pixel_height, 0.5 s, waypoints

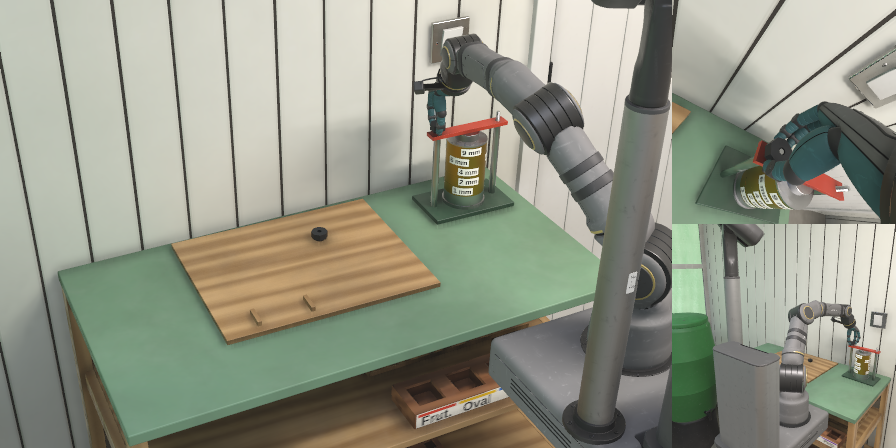R 192 902 1804, -1 100 -2, -14 2 99, 24, tips 13 21 104, 18 57 105, 3 58 105. Base. Camera 1096, 0 53 85, 100 1 0

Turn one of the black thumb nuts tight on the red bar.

R437124195502602498485t501511497i499491498m500495499 B500500500
